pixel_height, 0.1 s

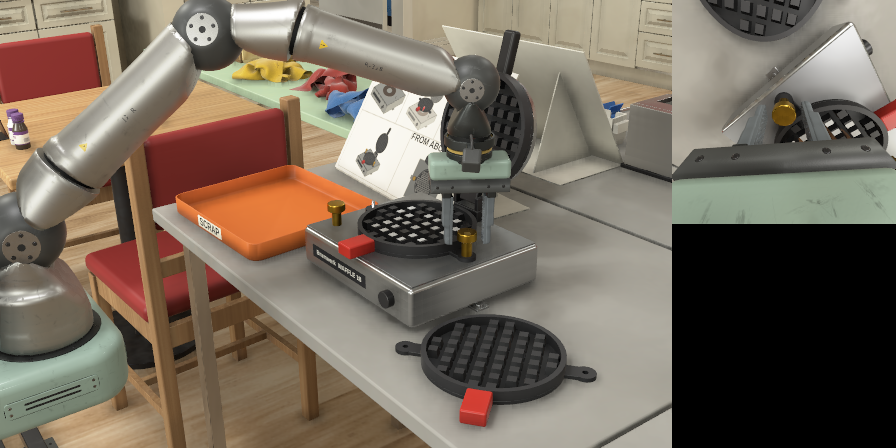R 170 497 1099, 0 100 0, -100 0 3, 43. Camera 607, -2 40 92, 100 4 0

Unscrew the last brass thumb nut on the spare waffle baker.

R466233110500500500463
